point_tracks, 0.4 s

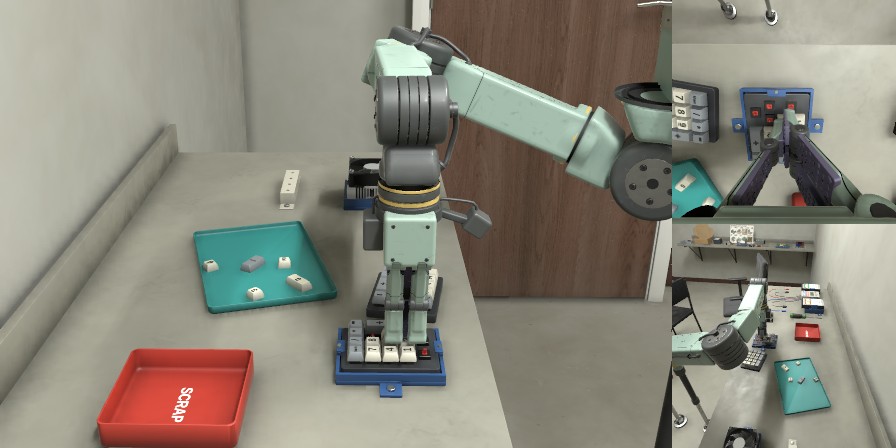R 76 114 876, 1 92 39, -3 39 -92, 0. Base. Camera 498, -1 -92 -39
0: (406.9, 226.5, 0.829)
1: (403.7, 321.7, 0.885)
2: (404.6, 331.0, 0.867)
base: (0.000, 0.000, 0.000)

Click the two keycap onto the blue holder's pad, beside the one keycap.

0: (406.7, 239.1, 0.835)
1: (403.6, 332.8, 0.891)
2: (404.4, 342.4, 0.872)
